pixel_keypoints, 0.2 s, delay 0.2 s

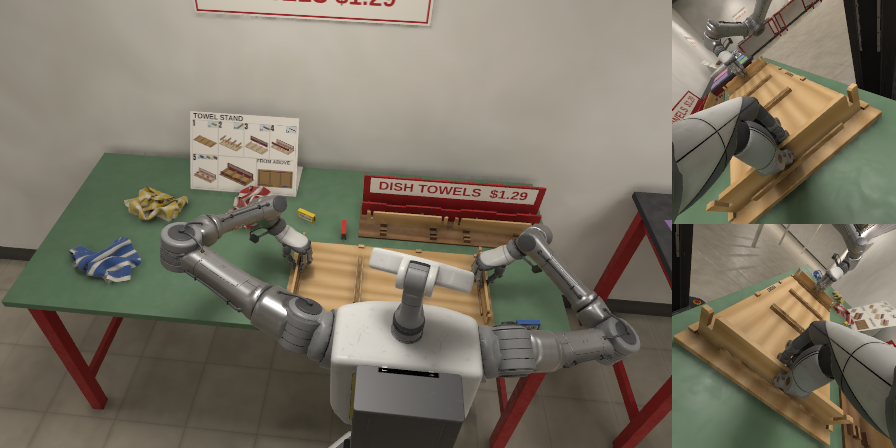R 473 187 1686, -6 70 72, -100 -6 -2, 2, tips 17 41 134, 27 60 135, 7 59 135, -11 58 131. L -123 139 1723, 4 76 65, -96 -15 24, 2, tips 17 -40 133, 24 -60 136, 7 -58 135, -12 -55 131. Base. Camera 1363, 1 -72 -70

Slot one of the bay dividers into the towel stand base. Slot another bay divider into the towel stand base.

R655549500650586500641585500t500499500i500501500m500501500r500501500 L458520499456559500466562498t500501499i500499500m500499500r500499500 B500500500
